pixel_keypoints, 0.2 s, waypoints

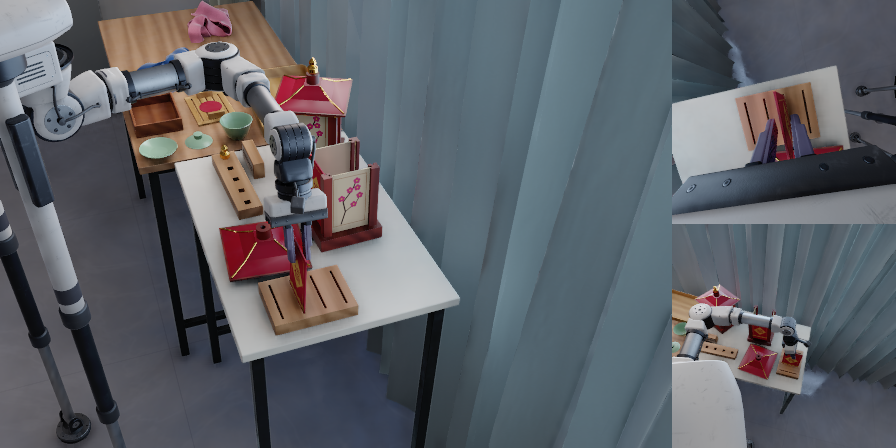R -71 58 1421, 5 92 38, -94 17 -30, 20. Camera 1090, 1 -77 -63

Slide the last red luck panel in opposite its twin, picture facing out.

R458462505467547502458549507
